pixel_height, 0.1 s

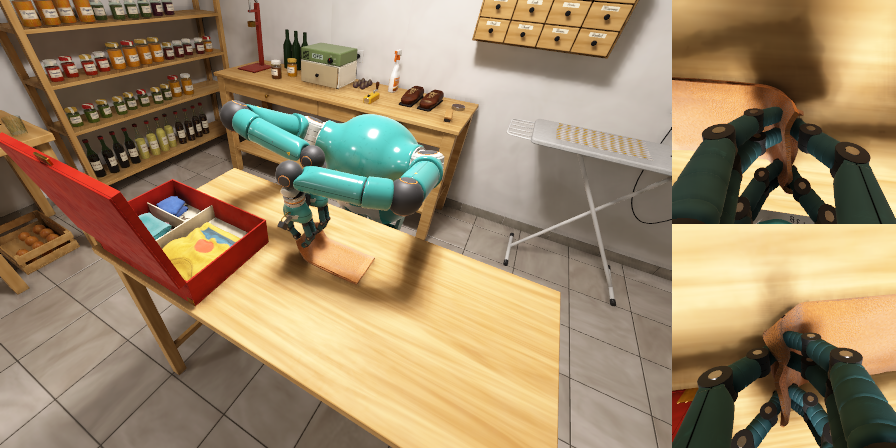R -34 654 784, 5 99 -12, 86 -10 -50, 0, tips 0 -11 145, 12 6 146, -12 6 147. L -68 654 721, 13 99 2, -86 10 51, 2, tips 0 11 146, 12 -9 147, -12 -7 147. Base. Camera 714, 3 63 78, 100 -5 0

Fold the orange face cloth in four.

R315227062501500502500t500527484i500478488m500477488 L303239063502500501498t500472483i500522488m500522488 B500500500
